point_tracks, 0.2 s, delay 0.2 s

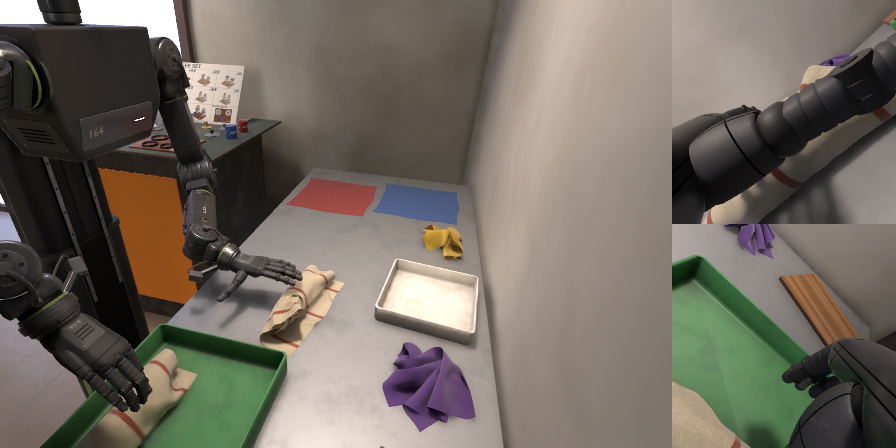R -309 220 524, -7 87 49, 96 19 -19, 81, tips 12 -11 103, 18 86 105, 3 89 105, -11 90 102, -24 88 86. L -151 164 864, 46 83 31, -85 31 42, 81, tips 103 -1 27, 22 -119 83, 4 -129 85, -15 -120 84, -32 -103 71. Base. Camera 1383, 3 -88 -48
0: (93.7, 316.3, 0.465)
1: (84.2, 370.9, 0.534)
2: (145.5, 390.3, 0.515)
3: (0.012, -0.011, 0.103)
4: (0.018, 0.086, 0.105)
5: (0.003, 0.089, 0.105)
6: (-0.011, 0.090, 0.102)
7: (-0.024, 0.088, 0.086)
10: (241.6, 252.1, 0.827)
11: (252.9, 299.1, 0.885)
12: (286.9, 289.1, 0.843)
13: (0.103, -0.001, 0.027)
14: (0.022, -0.119, 0.083)
15: (0.004, -0.129, 0.085)
16: (-0.015, -0.120, 0.084)
17: (-0.032, -0.103, 0.071)
base: (0.000, 0.000, 0.000)

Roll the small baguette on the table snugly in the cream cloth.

0: (93.6, 316.3, 0.466)
1: (84.1, 370.9, 0.534)
2: (145.4, 390.3, 0.515)
4: (0.018, 0.089, 0.104)
5: (0.003, 0.090, 0.105)
10: (242.4, 251.9, 0.829)
11: (253.7, 298.9, 0.887)
12: (287.5, 288.9, 0.844)
13: (0.102, 0.000, 0.027)
15: (0.004, -0.128, 0.086)
17: (-0.032, -0.103, 0.072)
